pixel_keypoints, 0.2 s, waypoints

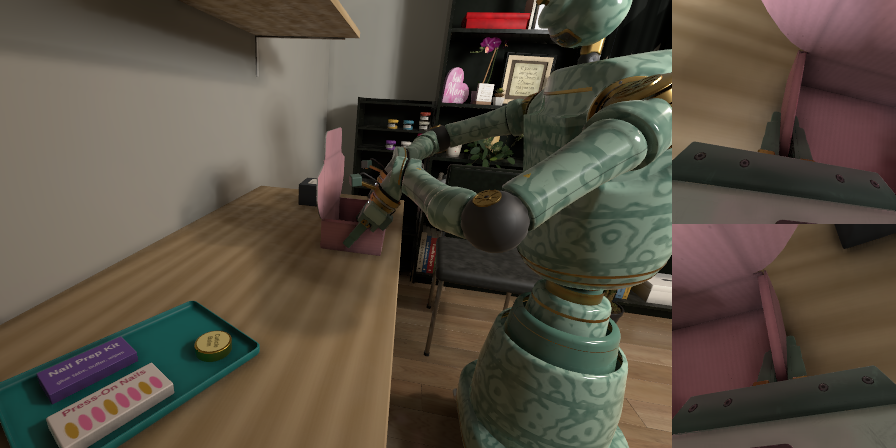R 77 -25 1055, -57 73 38, 21 -32 92, 9. L 33 40 846, -59 72 37, 20 -32 93, 11. Base. Camera 1109, 5 -94 -34

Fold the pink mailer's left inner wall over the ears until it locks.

R548449505523494509524491501 L541480504512531501510536509 B500500500
